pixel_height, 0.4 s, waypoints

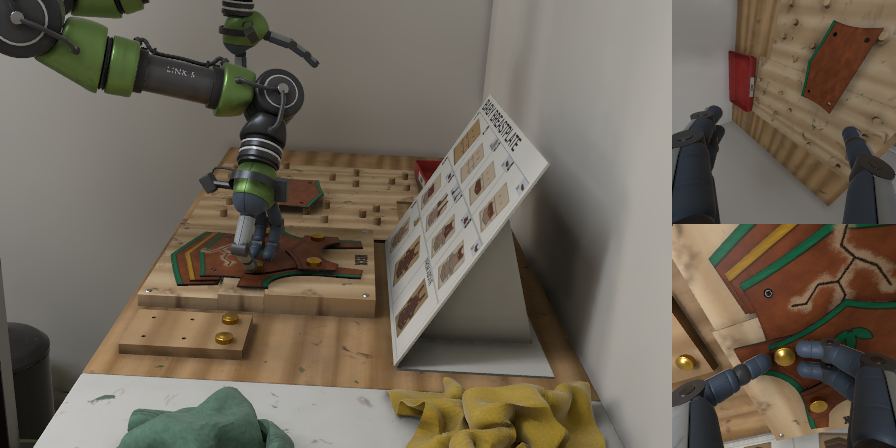R -96 440 1051, 1 100 1, 25 -1 97, 24, tips 0 -21 130, 12 20 131, -12 20 130. L -97 257 1527, 58 81 11, -79 59 -15, 126, tips 0 75 145, 12 -74 147, -12 -74 147. Base. Camera 453, 1 33 94, 100 -4 0

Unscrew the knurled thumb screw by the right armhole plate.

R254264013503621498501t500500500i500500500m500500500 L279081196500501501500 B500500500
